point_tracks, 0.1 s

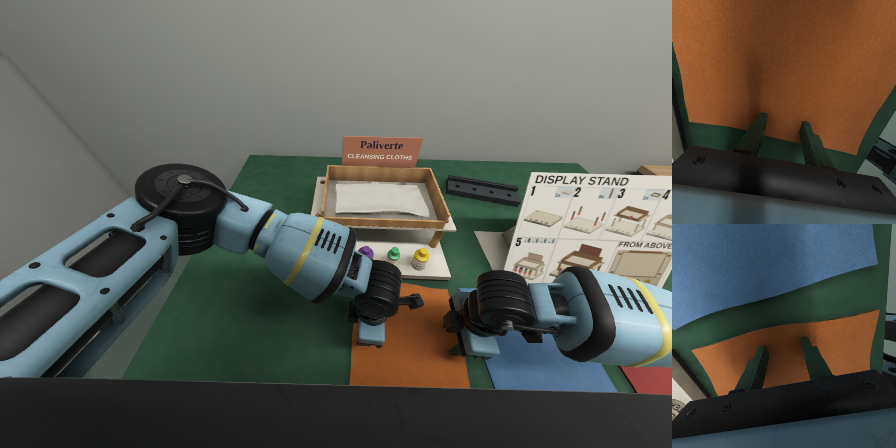R 264 259 509, 0 67 74, -11 74 -67, 45. L 69 245 523, 0 67 74, -10 74 -66, 45. Base. Camera 1371, 0 -67 -74
0: (475.9, 318.4, 0.420)
1: (447.8, 322.2, 0.531)
2: (454.7, 353.3, 0.487)
10: (370.9, 308.1, 0.433)
11: (364.2, 343.2, 0.501)
12: (364.7, 313.7, 0.544)
base: (0.000, 0.000, 0.000)

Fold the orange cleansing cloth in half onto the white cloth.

0: (475.2, 318.8, 0.422)
1: (447.4, 322.6, 0.533)
2: (454.2, 353.5, 0.489)
10: (370.6, 308.8, 0.436)
11: (364.1, 343.6, 0.504)
12: (364.5, 314.3, 0.547)
